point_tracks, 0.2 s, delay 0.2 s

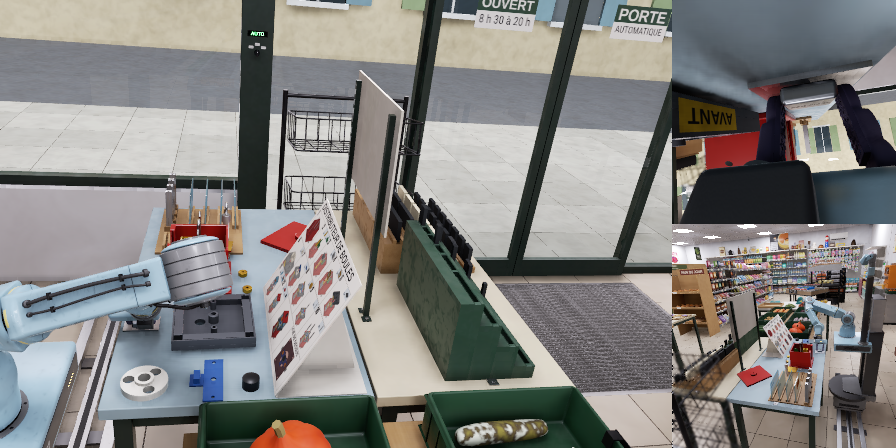R -430 220 1354, -17 46 87, -98 0 -19, 40. Base. Camera 1625, 9 -90 -42
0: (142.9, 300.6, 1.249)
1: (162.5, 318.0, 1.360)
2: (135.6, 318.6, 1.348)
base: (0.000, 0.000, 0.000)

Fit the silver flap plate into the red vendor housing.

0: (142.9, 299.1, 1.247)
1: (160.1, 316.6, 1.357)
2: (137.8, 317.1, 1.348)
